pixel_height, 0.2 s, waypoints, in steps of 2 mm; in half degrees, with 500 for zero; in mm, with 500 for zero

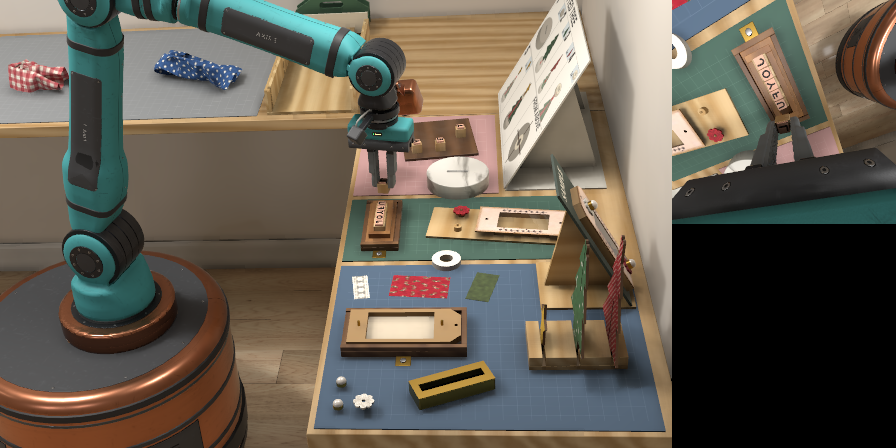R 6 981 1712, -1 100 0, -95 -1 30, 19. Camera 1862, -4 53 85, 100 8 0

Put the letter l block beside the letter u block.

R382180439502478509481
